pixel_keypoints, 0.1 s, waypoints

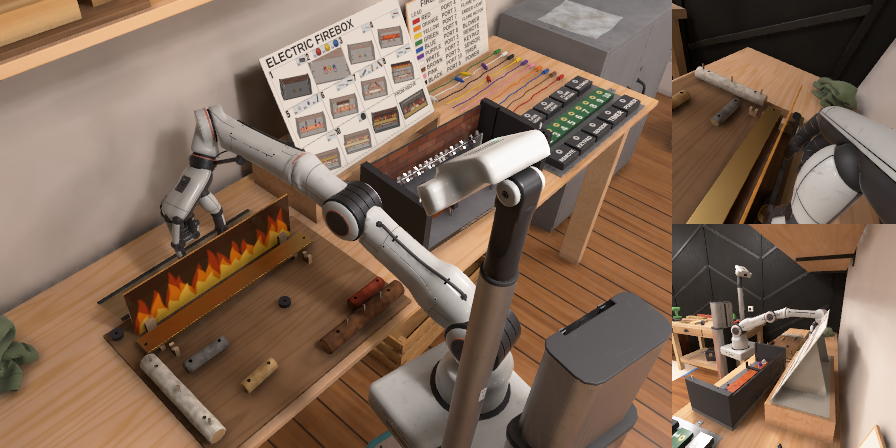R -314 58 1538, 20 83 51, -71 49 -51, 51, tips 22 17 176, 21 116 178, 9 62 106, -14 57 94, -30 56 85. Base. Camera 1199, 0 -73 -68

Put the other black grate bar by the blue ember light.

R352474503380526503356548503t500500500i500500500m500500500r500500500l500500500 B500500500
